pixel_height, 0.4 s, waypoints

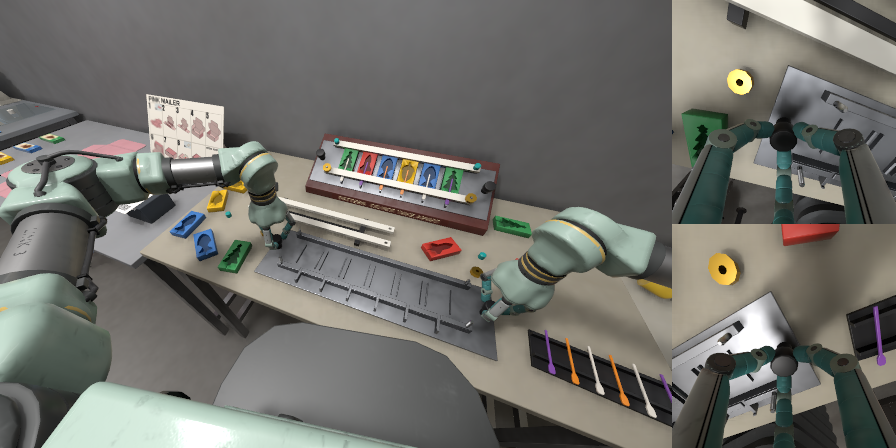R 349 492 209, 0 100 0, 19 0 -98, 25, tips 0 -20 146, 17 10 146, -18 11 146. L -170 491 406, 0 100 0, 87 0 49, 25, tips 0 20 145, 18 -11 146, -18 -10 145. Base. Camera 541, 0 73 69, 100 0 0

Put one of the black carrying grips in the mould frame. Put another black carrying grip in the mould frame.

R491306048500626500485t500514493i482490490m519489489 L275238048499626500486t500488494i483510491m516507492 B500500500
